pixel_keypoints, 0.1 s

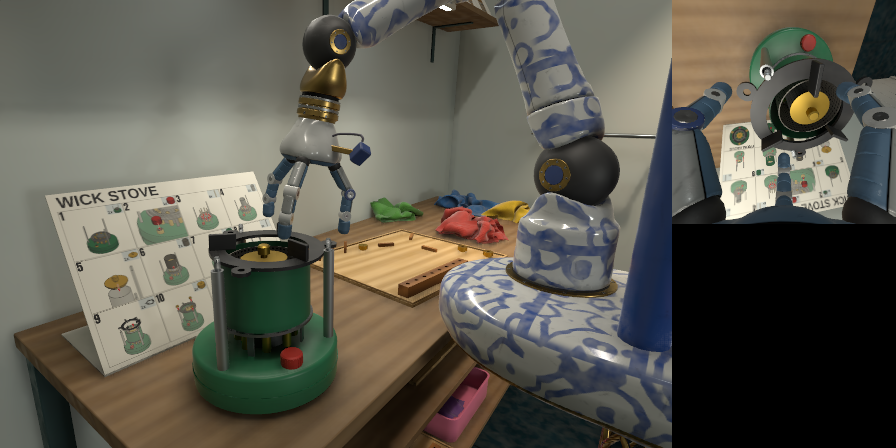R -54 -5 622, -18 96 20, -93 -10 -35, 126, tips 0 -71 147, 62 35 147, -61 35 147. Base. Camera 394, 1 -97 -25

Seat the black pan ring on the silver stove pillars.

R477378503510505505414489503t500500500i500500500m500500500 B500500500
